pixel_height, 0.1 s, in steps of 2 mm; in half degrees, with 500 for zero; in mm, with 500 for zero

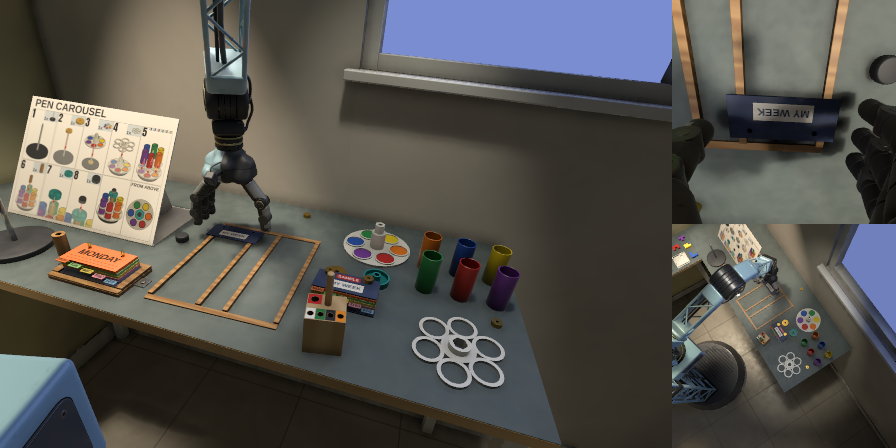R -214 412 746, 0 100 1, -98 0 22, 137, tips 0 -82 176, 30 79 178, 0 79 178, -30 79 178. Camera 1268, 4 48 88, 100 -9 0

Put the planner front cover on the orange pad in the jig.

R233219425500500500501t500500500i500500500m500500500r500500500
